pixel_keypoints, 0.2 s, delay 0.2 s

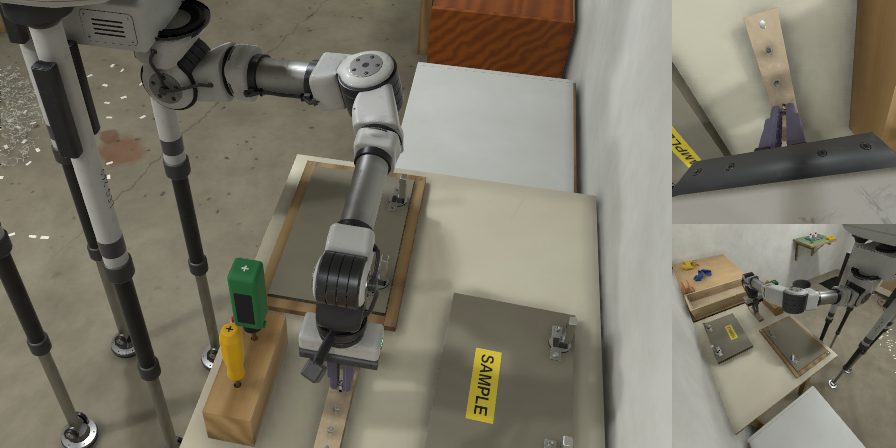R 8 231 1128, 0 71 70, -98 -15 15, 8. Base. Camera 999, 0 -71 -70

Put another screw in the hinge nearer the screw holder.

R515589522521668521508665520 B500500500
